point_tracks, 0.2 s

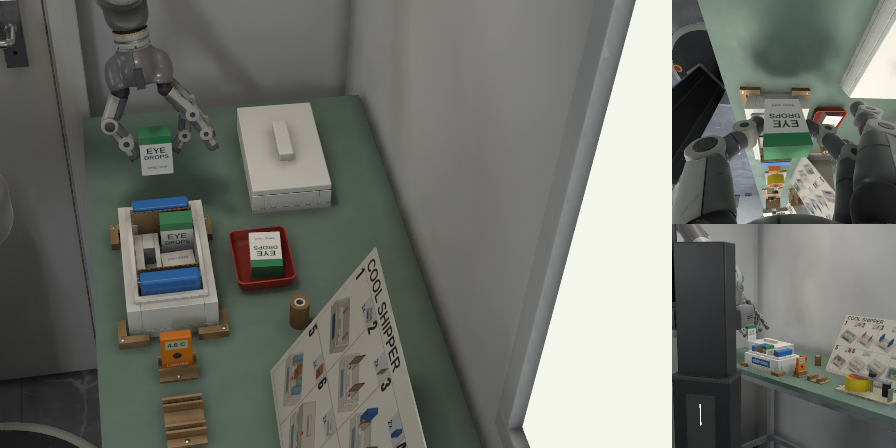R -310 -136 1911, 13 89 44, 97 -20 12, 49, tips 0 -37 176, 30 95 176, 0 35 178, -30 95 176. Base. Camera 1394, 4 -72 -69
0: (139.3, 76.8, 1.858)
1: (133.5, 147.1, 1.907)
2: (173.6, 139.5, 1.915)
3: (0.000, -0.037, 0.176)
4: (0.030, 0.095, 0.176)
5: (0.000, 0.035, 0.178)
6: (-0.030, 0.095, 0.176)
base: (0.000, 0.000, 0.000)

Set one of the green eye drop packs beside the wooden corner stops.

0: (138.9, 88.3, 1.902)
1: (137.3, 155.8, 1.952)
2: (168.1, 150.0, 1.959)
3: (0.000, -0.030, 0.174)
4: (0.030, 0.095, 0.177)
5: (0.000, 0.024, 0.175)
